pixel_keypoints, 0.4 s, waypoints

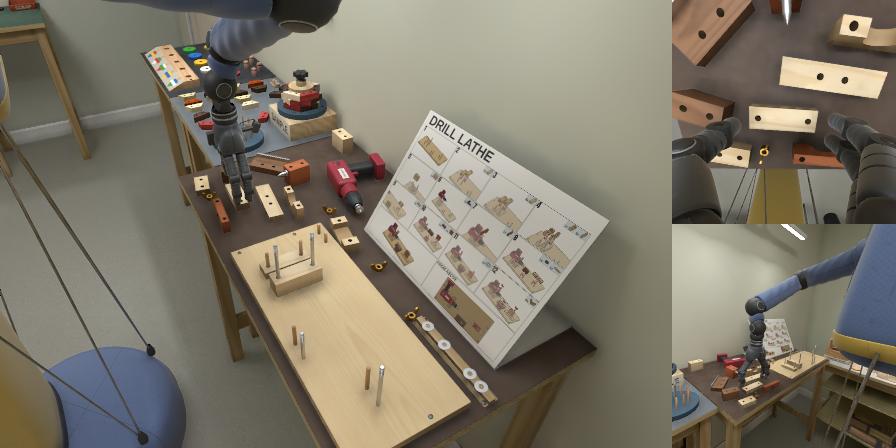R -265 -111 1242, -1 78 63, 43 57 -70, 115, tips 0 -69 177, 15 68 178, -15 68 178. Base. Camera 749, 0 -78 -63

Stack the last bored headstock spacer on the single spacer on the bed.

R395395519394433520408475517t500500500i500500500m500500500 B500500500
